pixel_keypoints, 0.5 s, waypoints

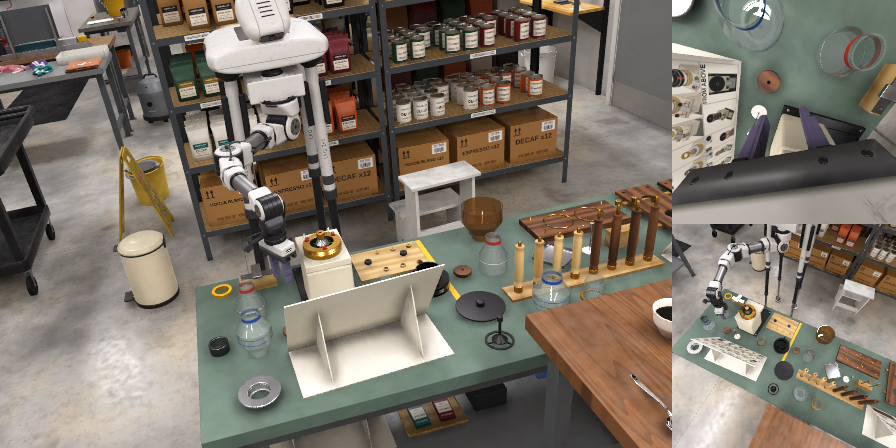R -153 147 1715, 11 86 49, -68 -29 67, 42. Base. Camera 1117, -12 -87 -48

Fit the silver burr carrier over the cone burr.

R439524499453583500439571500 B593441499
